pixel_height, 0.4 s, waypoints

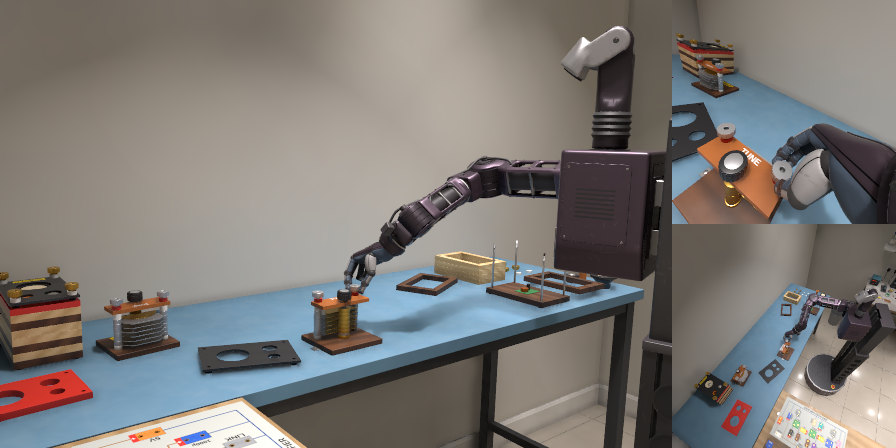R 49 345 1332, -29 91 -31, -73 1 68, 12, tips 6 28 102, 22 51 106, 4 53 106, -8 34 51, -17 33 46. Base. Camera 455, 0 15 99, 100 -1 0

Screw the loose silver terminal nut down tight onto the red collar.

R354286111501536500488t517544468i493471484m499472482r500500498l500500498 B500500500
